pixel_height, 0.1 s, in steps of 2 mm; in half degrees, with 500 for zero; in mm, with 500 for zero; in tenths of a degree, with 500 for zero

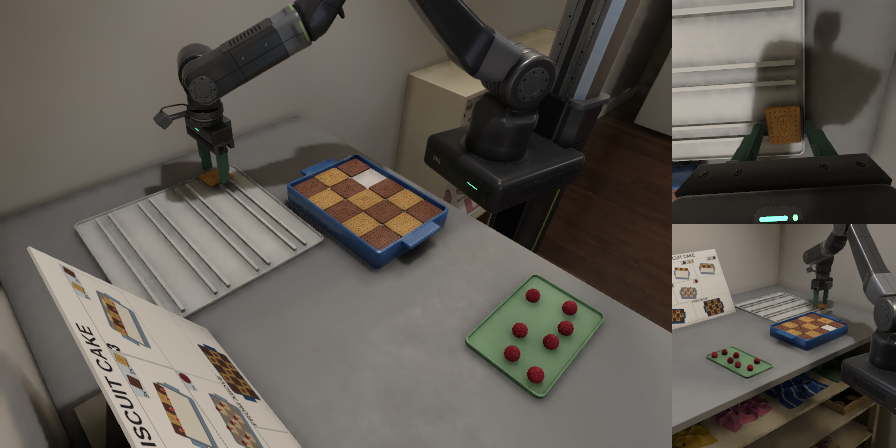R -242 538 817, 0 100 0, -68 0 73, 60. Base. Camera 1419, 3 64 77, 100 -4 0

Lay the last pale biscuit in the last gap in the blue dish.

R215171438500500500500 B500500500
